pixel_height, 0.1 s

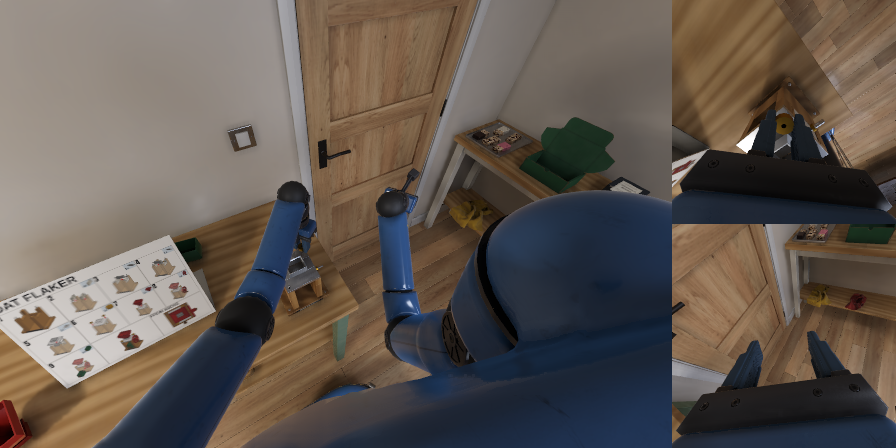R 231 618 620, 39 57 72, 88 0 -47, 64. L -109 685 465, 0 100 -1, 92 0 -39, 24. Base. Camera 864, 0 78 63, 100 0 0

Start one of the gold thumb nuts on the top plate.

R403195246 L301245175500500500490 B500500500
